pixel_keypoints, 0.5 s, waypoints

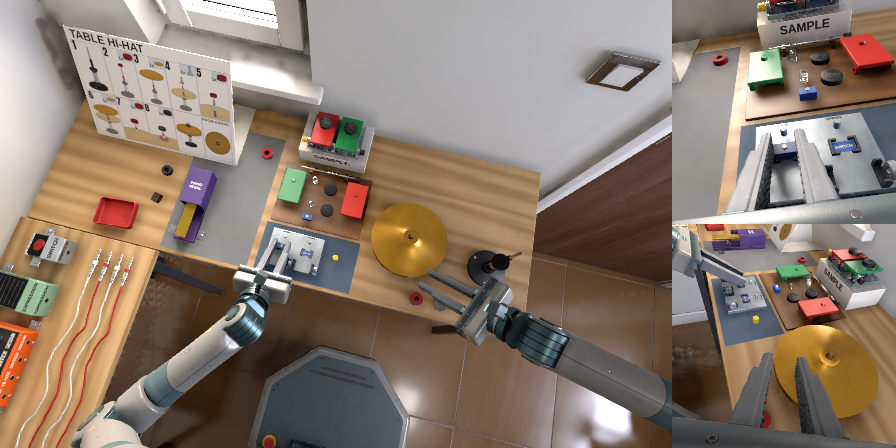R 210 128 898, -62 -33 71, 64 -73 22, 26. L -144 57 1040, 20 -60 77, 97 25 -6, 25. Base. Camera 1051, 1 -28 -96

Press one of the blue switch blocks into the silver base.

R637618502585593502597569502 L429577497449532501441529499 B500500500
